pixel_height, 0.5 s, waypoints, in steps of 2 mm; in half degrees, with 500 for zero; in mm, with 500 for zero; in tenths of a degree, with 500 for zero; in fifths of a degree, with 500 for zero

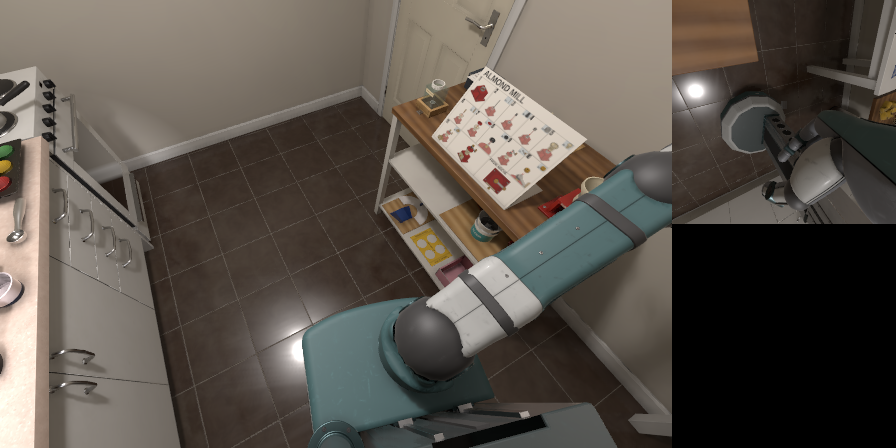R 557 643 361, -85 51 14, 32 70 -64, 18, tips 15 24 124, 15 70 126, 6 44 74. Base. Head -12 58. Camera 1703, 0 85 52, 100 0 0

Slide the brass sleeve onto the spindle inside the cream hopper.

R555235530500500500499t500499500i500500500m500500500 B434495595 E501500
